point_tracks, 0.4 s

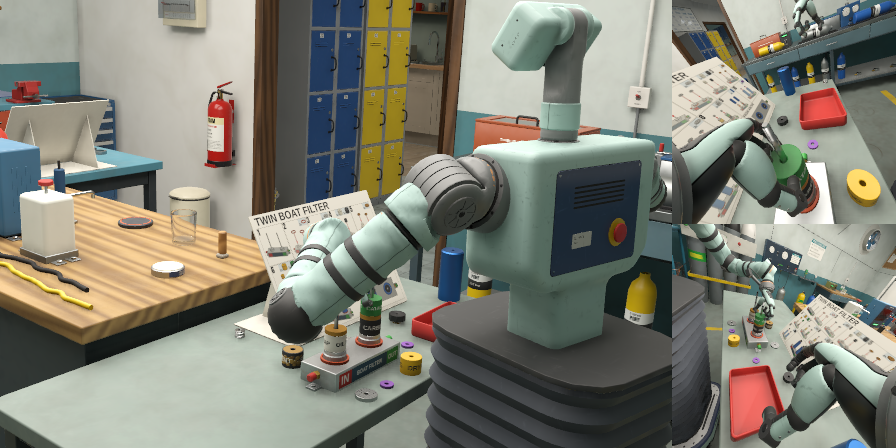R 350 19 1895, 2 99 -17, -99 -1 -14, 36, tips 13 6 94, 13 73 95, 5 37 62. L 75 162 1697, 38 91 17, -15 24 -96, 27, tips 13 -13 91, 14 -67 92, 5 -38 53. Base. Camera 722, 4 -97 -26
0: (484.4, 180.5, 1.915)
1: (498.7, 231.4, 1.898)
2: (475.3, 231.3, 1.891)
3: (0.013, 0.006, 0.094)
4: (0.013, 0.073, 0.095)
5: (0.005, 0.037, 0.062)
10: (349.7, 249.0, 1.676)
11: (370.3, 305.4, 1.674)
12: (372.7, 297.8, 1.719)
13: (0.013, -0.013, 0.091)
14: (0.014, -0.067, 0.092)
15: (0.005, -0.038, 0.053)
base: (0.000, 0.000, 0.000)

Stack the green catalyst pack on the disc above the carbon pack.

0: (484.4, 180.5, 1.915)
1: (498.8, 231.3, 1.898)
2: (475.2, 231.3, 1.891)
3: (0.013, 0.006, 0.095)
4: (0.013, 0.073, 0.094)
5: (0.005, 0.037, 0.061)
10: (343.0, 232.1, 1.672)
11: (363.5, 289.4, 1.666)
12: (366.6, 280.8, 1.719)
13: (0.013, -0.006, 0.095)
14: (0.014, -0.073, 0.096)
15: (0.005, -0.037, 0.058)
